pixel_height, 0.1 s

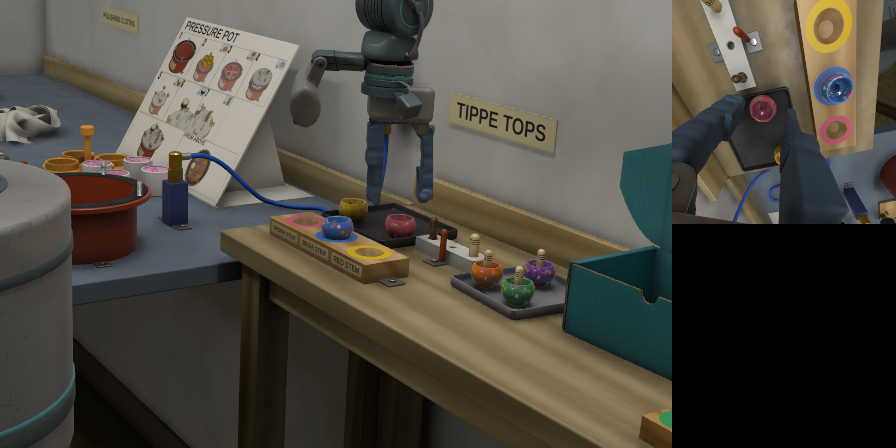R 77 372 1443, -1 100 -1, -100 -1 -5, 49. Camera 442, 1 28 96, 100 -5 0

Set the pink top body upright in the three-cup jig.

R384199060501500499500
